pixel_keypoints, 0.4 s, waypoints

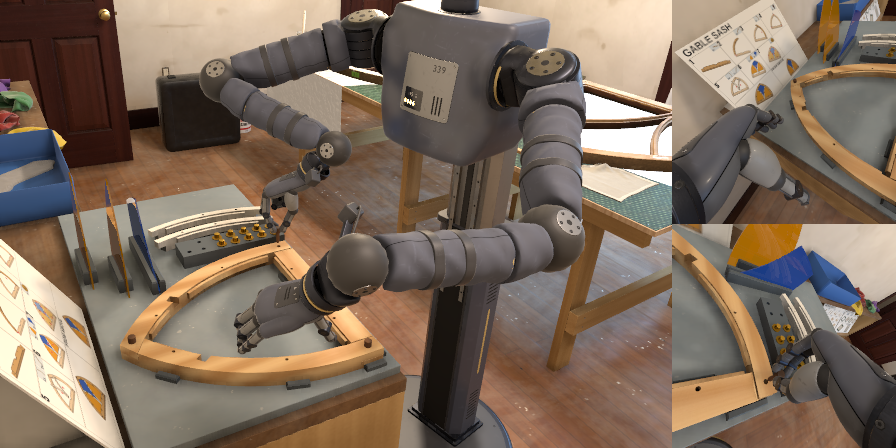R -126 5 1381, -9 87 48, -98 -17 13, 3, tips 15 38 124, 24 55 125, 6 56 125, -10 43 56, -22 42 51. L -67 155 904, 5 64 76, 99 6 -12, 96, tips 15 12 123, 21 -106 124, 4 -106 125, -13 -107 122, -28 -104 102. Base. Camera 761, 3 -88 -47

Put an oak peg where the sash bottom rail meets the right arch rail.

R446433502447507503440505502t501519493i497490496m500490495r500500500l501498501 L443589501493664500414656500 B500500500
